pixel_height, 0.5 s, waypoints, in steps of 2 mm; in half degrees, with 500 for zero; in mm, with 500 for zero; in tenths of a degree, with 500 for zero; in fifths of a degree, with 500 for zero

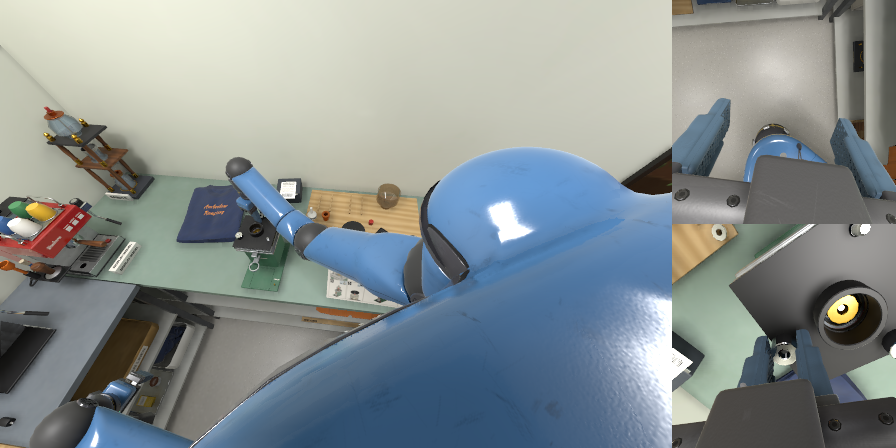R -285 674 510, 0 100 0, -46 0 -89, 24. L -518 709 -38, -32 94 12, 37 1 93, 94. Base. Head -38 55. Camera 1701, 0 82 57, 100 0 0

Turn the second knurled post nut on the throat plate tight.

R259215513500478500508 L128398496 B500500500
